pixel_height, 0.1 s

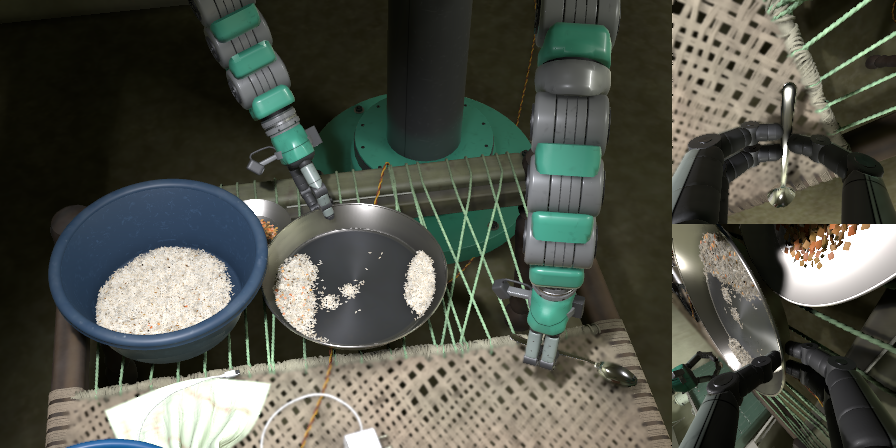R -50 1221 1151, 43 72 -54, -21 67 72, 0, tips 0 -9 145, 12 8 146, -12 6 146. L 272 1222 862, 5 100 -2, 40 0 92, 3, tips 0 12 129, 12 -9 129, -12 -8 130. Camera 1256, -2 74 68, 100 3 0

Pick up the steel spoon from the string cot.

R325209036500500500500t500508497i500495498m500496498 L540346045497498494497t500498499i500501499m500502499
